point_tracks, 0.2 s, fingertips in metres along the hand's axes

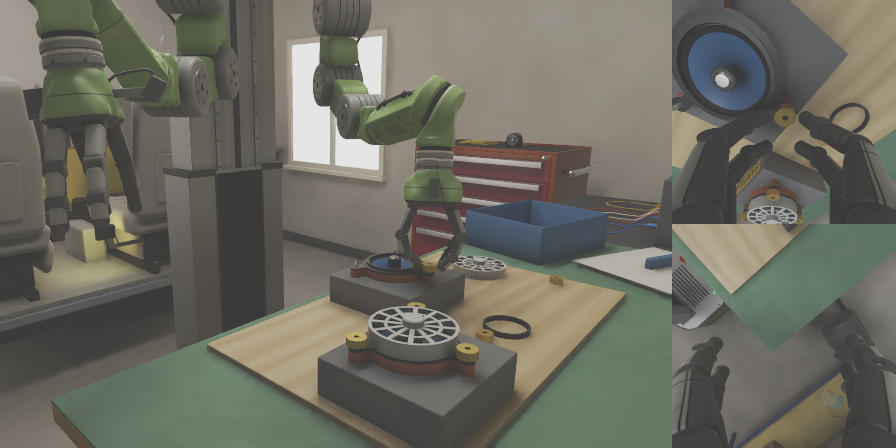R -257 -15 548, 12 98 15, 17 13 -98, 126, tips 18 -74 147, 18 74 147, -18 74 147, -18 -74 147. L 153 60 817, -4 100 7, 98 5 -17, 29, tips 19 23 147, 18 -22 147, -18 -20 146, -18 20 146. Base. Camera 351, 1 -97 -23
0: (80.1, 98.2, 0.530)
1: (118.3, 203.4, 0.619)
2: (79.0, 217.0, 0.476)
3 thumb: (0.018, -0.074, 0.147)
4 index: (0.018, 0.074, 0.147)
5 middle: (-0.018, 0.074, 0.147)
6 ring: (-0.018, -0.074, 0.147)
10: (432.0, 186.5, 0.809)
11: (443.4, 260.6, 0.813)
12: (413.0, 258.8, 0.821)
13 thumb: (0.019, 0.023, 0.147)
14 index: (0.018, -0.022, 0.147)
15 middle: (-0.018, -0.020, 0.146)
16 ring: (-0.018, 0.020, 0.146)
base: (0.000, 0.000, 0.000)

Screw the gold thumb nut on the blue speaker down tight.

0: (80.1, 98.4, 0.530)
1: (118.3, 203.6, 0.619)
2: (79.0, 217.2, 0.476)
10: (431.1, 186.3, 0.809)
11: (446.3, 258.0, 0.826)
12: (420.7, 260.9, 0.810)
13 thumb: (0.019, 0.022, 0.147)
15 middle: (-0.018, -0.022, 0.146)
16 ring: (-0.018, 0.021, 0.146)
